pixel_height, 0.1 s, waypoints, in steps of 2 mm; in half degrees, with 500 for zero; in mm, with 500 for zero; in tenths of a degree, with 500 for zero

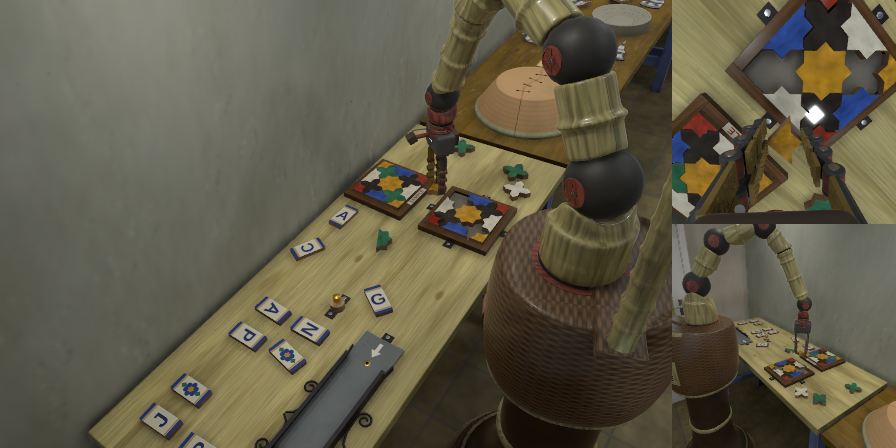R 205 1012 1275, 0 100 -1, 21 -1 -98, 39. Base. Camera 1963, -6 67 74, 100 8 0

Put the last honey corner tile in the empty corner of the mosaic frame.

R459177461501504500494 B500500500
